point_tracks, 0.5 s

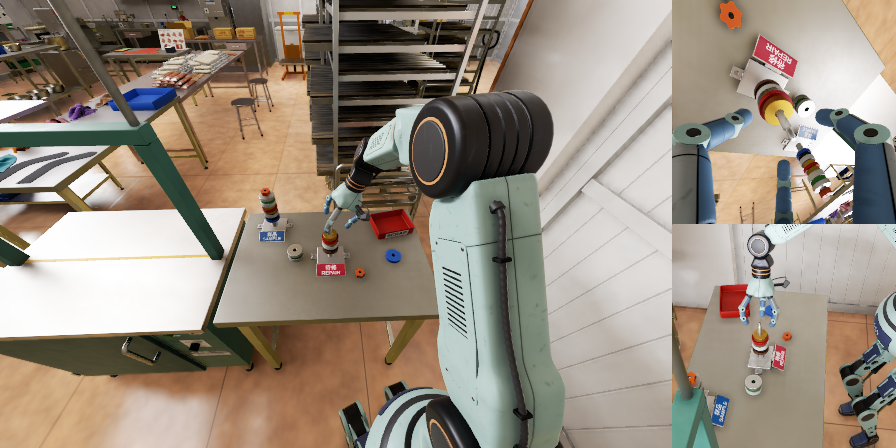R -6 -8 736, -38 66 65, -92 -24 -30, 80, tips 0 -48 147, 42 24 146, -42 24 147. Base. Camera 718, 0 -69 -72
0: (348.7, 193.3, 0.659)
1: (347.2, 224.1, 0.751)
2: (318.9, 216.6, 0.722)
3: (0.000, -0.048, 0.147)
4: (0.042, 0.024, 0.146)
5: (-0.042, 0.024, 0.147)
base: (0.000, 0.000, 0.000)

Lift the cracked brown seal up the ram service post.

0: (349.7, 221.6, 0.745)
1: (345.1, 246.2, 0.837)
2: (320.5, 238.7, 0.801)
3: (0.000, -0.049, 0.147)
4: (0.043, 0.025, 0.146)
5: (-0.043, 0.024, 0.147)
